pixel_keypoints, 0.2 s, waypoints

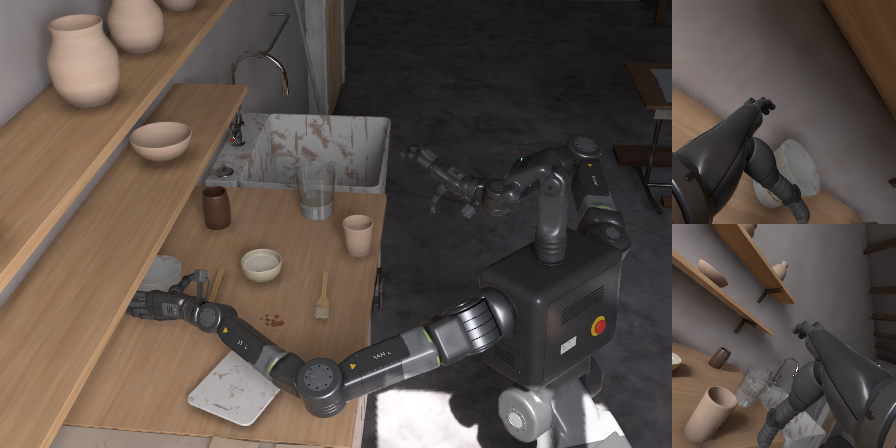R 204 -106 2031, -71 22 67, -47 -86 -21, 96, tips 16 -36 107, 21 130 107, 4 130 108, -13 131 105, -30 123 86. L -424 135 1857, -32 -41 85, 94 -19 27, 96, tips 15 36 106, 21 -130 107, 4 -130 108, -13 -131 104, -31 -125 83. Camera 2152, -2 -84 -54

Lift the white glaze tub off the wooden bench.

R614419500t500500500i500501500m500499500r500500500l499502498 L329621517347576515298591516t500500501m500500500r500500500l500500501
